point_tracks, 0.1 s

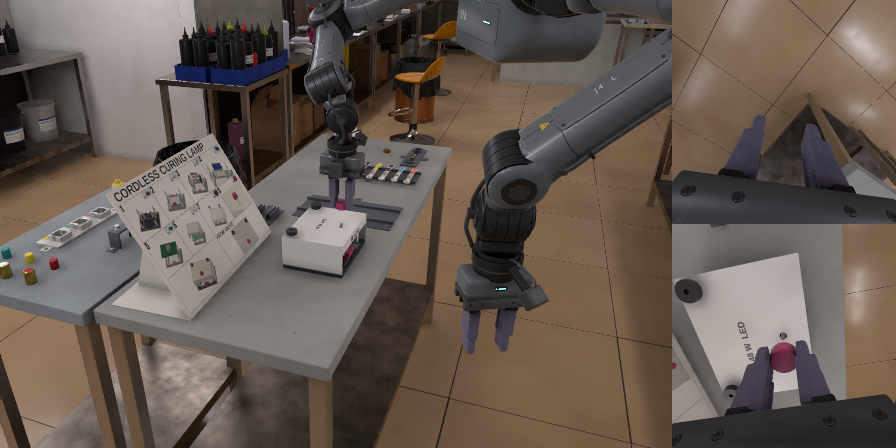R 14 -51 1336, 0 90 44, 94 15 -30, 26. L 222 174 843, 0 90 44, -99 5 -11, 40. Base. Camera 693, 0 -90 -44
0: (341.4, 153.0, 1.283)
1: (331.8, 199.9, 1.343)
2: (350.3, 202.7, 1.329)
10: (494.2, 270.5, 0.789)
11: (464.6, 341.1, 0.839)
12: (503.4, 338.2, 0.846)
base: (0.000, 0.000, 0.000)

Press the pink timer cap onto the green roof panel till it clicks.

0: (341.3, 152.7, 1.283)
1: (336.8, 200.4, 1.339)
2: (344.8, 201.6, 1.333)
10: (494.1, 270.4, 0.790)
11: (464.4, 341.0, 0.840)
12: (503.2, 338.1, 0.846)
